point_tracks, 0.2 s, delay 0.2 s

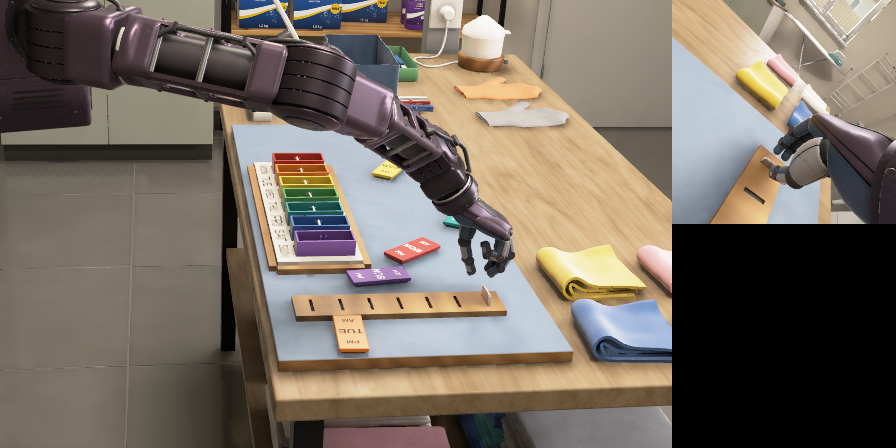R 206 61 1591, -6 91 41, 99 -1 15, 14, tips 12 26 105, 20 52 106, 5 53 106, -8 34 55, -17 33 50. Base. Camera 773, 5 -91 -41
0: (490.1, 188.2, 1.542)
1: (468.7, 266.2, 1.589)
2: (491.9, 265.9, 1.594)
3: (0.012, 0.026, 0.105)
4: (0.020, 0.052, 0.106)
5: (0.005, 0.053, 0.106)
6: (-0.008, 0.034, 0.055)
7: (-0.017, 0.033, 0.050)
base: (0.000, 0.000, 0.000)

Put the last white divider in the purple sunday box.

0: (497.8, 196.0, 1.536)
1: (476.4, 274.1, 1.583)
2: (499.8, 273.7, 1.588)
3: (0.012, 0.027, 0.105)
5: (0.005, 0.052, 0.106)
6: (-0.008, 0.034, 0.054)
